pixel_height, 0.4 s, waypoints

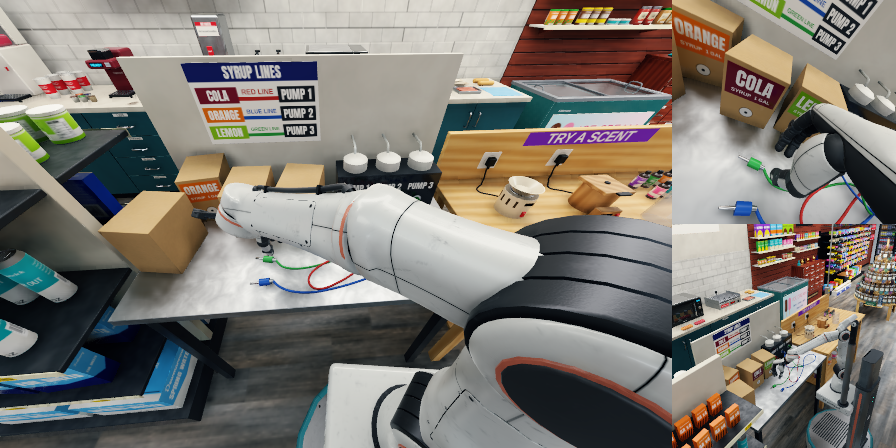R -188 517 439, -12 99 1, 17 1 99, 31, tips 21 41 177, 34 93 178, 8 93 178, -14 57 94, -30 55 85. Base. Camera 622, 0 70 71, 100 0 0

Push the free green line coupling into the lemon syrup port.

R273247083501493502500t500500500i500501500m500500500r500500499l501500499 B500500500
